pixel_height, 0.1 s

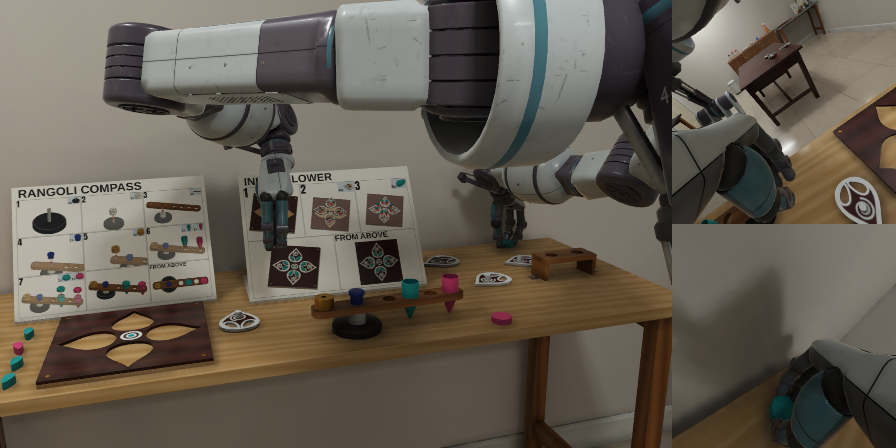R 467 489 1696, -3 100 6, 74 -2 67, 31, tips 22 35 152, 34 86 155, 8 87 154. L -131 335 1204, 0 100 0, -21 0 98, 8, tips 21 -44 153, 34 -72 155, 9 -72 154. Base. Camera 514, -1 25 97, 100 2 0

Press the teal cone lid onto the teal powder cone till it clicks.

R503227064499493502485t502523493i498487497m500488496 L288234193500500500501t500500500i500500501m500500500 B500500500
